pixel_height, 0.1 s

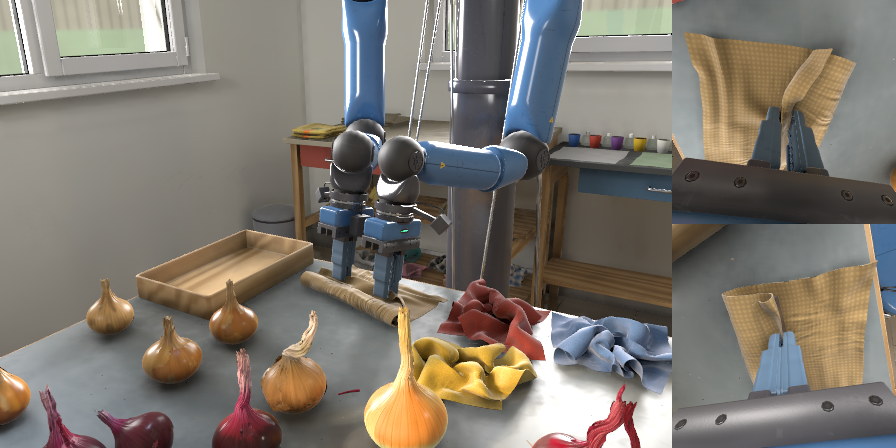R -4 420 1001, -12 99 -12, 72 17 67, 2. L 71 419 919, -13 98 -12, -72 -17 -67, 13. Base. Camera 452, -1 31 95, 100 3 0

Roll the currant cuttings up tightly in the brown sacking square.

R342270032500500500515 L386287033500500500502 B500500500
